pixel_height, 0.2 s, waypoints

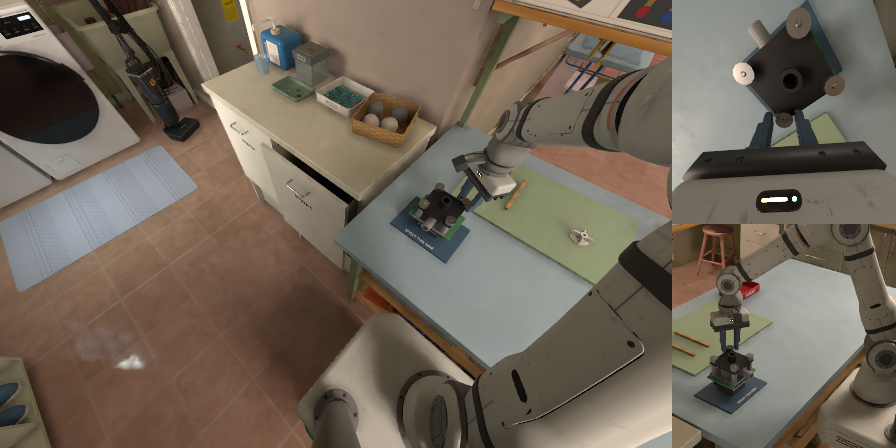R 337 497 379, -1 100 0, -24 0 97, 31. Base. Camera 626, 0 85 53, 100 0 0

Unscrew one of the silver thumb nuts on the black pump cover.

R466200129500561500500 B500500500
